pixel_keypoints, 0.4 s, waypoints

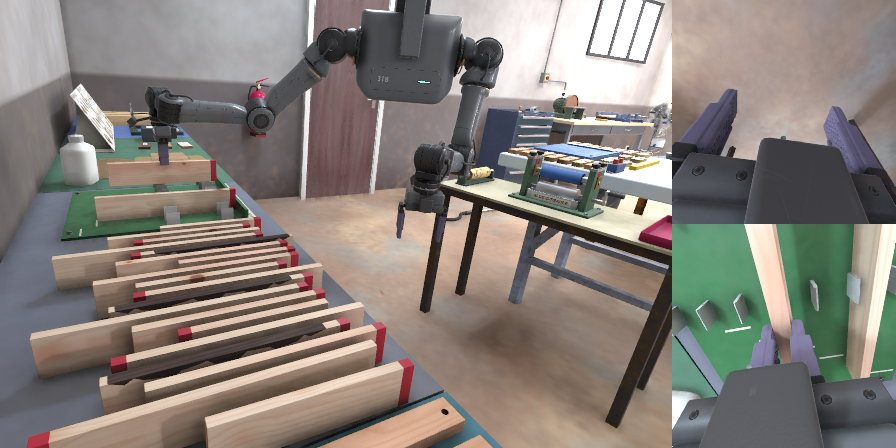R -597 -219 1379, -7 93 35, 47 34 -81, 17. L 224 29 1080, -7 93 35, -99 -9 4, 94. Base. Camera 489, 7 -93 -35

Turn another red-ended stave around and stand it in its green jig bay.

R336375523337425518338427528 L587451500 B500500500
